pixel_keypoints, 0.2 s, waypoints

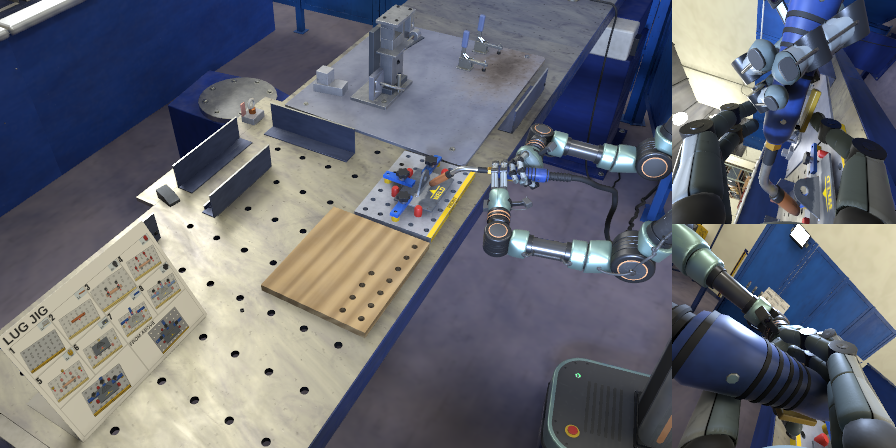R 500 -116 1739, -42 57 -70, -66 -73 -20, 0, tips 0 -4 139, 12 4 141, -12 10 142. L 459 -138 1783, 22 -75 62, 28 66 70, 57, tips 0 38 145, 12 -36 146, -12 -36 146. Base. Camera 1283, -3 -74 -67

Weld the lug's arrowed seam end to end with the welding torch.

R694400498686437499681429499t500511495i500497499m500489496 L661472500665437498662411502t500495500i500505500m500505500 B500500500
